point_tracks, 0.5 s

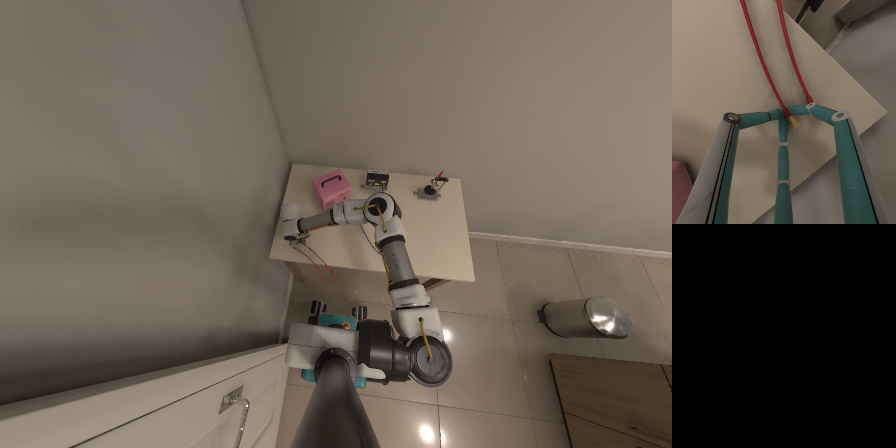R -184 82 1137, -3 41 91, -100 0 -3, 7, tips 0 -5 200, 14 8 200, -8 3 200. Camera 1074, 0 -43 -90
0: (295.5, 230.1, 1.027)
1: (301.3, 239.2, 1.137)
2: (296.0, 239.2, 1.136)
3: (0.000, -0.005, 0.200)
4: (0.014, 0.008, 0.200)
5: (-0.008, 0.003, 0.200)

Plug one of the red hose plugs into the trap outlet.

0: (295.7, 230.8, 1.031)
1: (304.0, 239.9, 1.141)
2: (293.7, 239.9, 1.139)
3: (0.000, 0.019, 0.188)
4: (-0.019, -0.011, 0.183)
5: (0.024, -0.014, 0.182)
